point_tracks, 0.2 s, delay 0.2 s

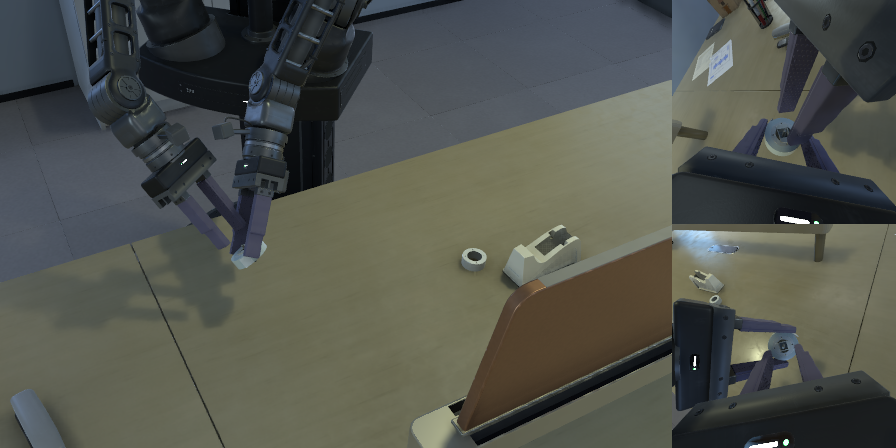R -169 11 1189, 58 76 29, -44 60 -67, 37. L -144 40 1197, -17 98 -7, -44 -1 90, 57. Camera 920, 1 -76 -65
0: (178.1, 171.1, 1.154)
1: (236.9, 219.4, 1.208)
2: (217.5, 241.5, 1.170)
10: (257.9, 174.0, 1.206)
11: (236.4, 247.0, 1.231)
12: (252.5, 249.0, 1.162)

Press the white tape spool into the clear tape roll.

0: (147.7, 149.3, 1.149)
1: (214.8, 191.9, 1.216)
2: (180.5, 227.8, 1.152)
10: (298.5, 191.4, 1.191)
11: (274.7, 264.2, 1.214)
12: (298.8, 269.3, 1.162)
